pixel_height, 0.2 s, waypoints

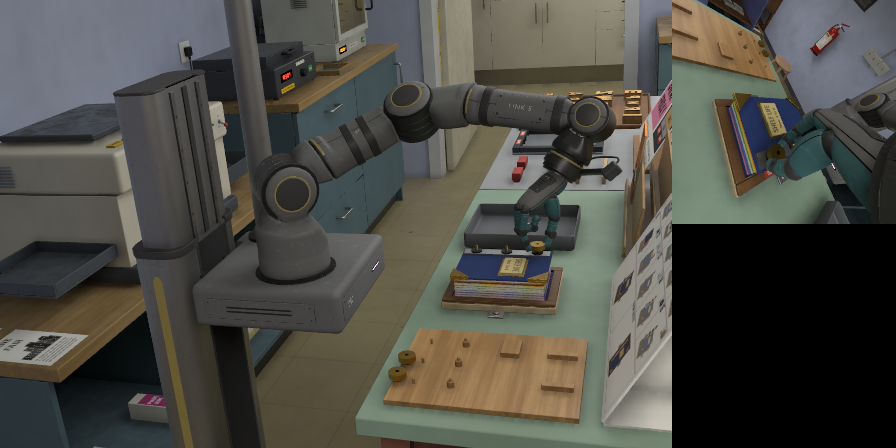R 277 516 1245, 0 100 0, -97 0 -23, 10, tips 13 23 104, 13 54 106, 5 37 61. Base. Camera 588, -3 34 94, 99 10 0

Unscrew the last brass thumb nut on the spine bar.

R536242072500455500490t501514496i502486495m500500497 B500500500
